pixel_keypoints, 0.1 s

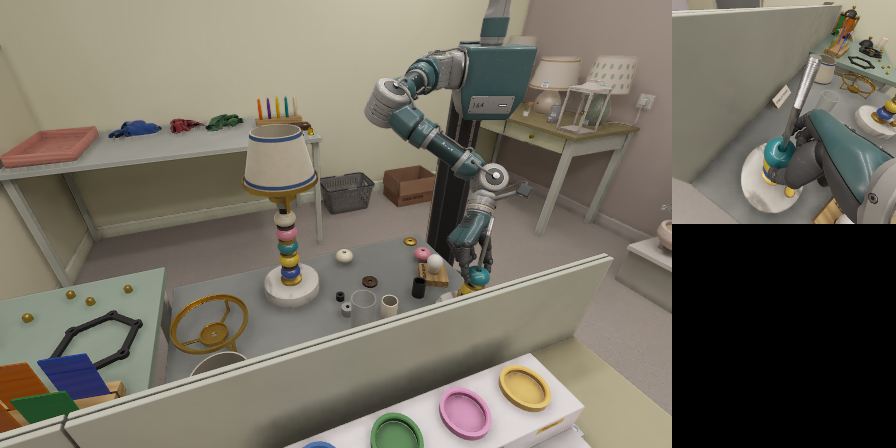R 330 113 764, 23 96 14, -87 27 -41, 33, tips 15 15 125, 15 81 126, 6 45 64, -10 43 56, -22 42 51. Base. Camera 659, -1 -86 -52

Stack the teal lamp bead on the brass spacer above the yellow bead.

R630497500651562507627579492t500474499i500523498m500498508r500498506l501498505 B500500500
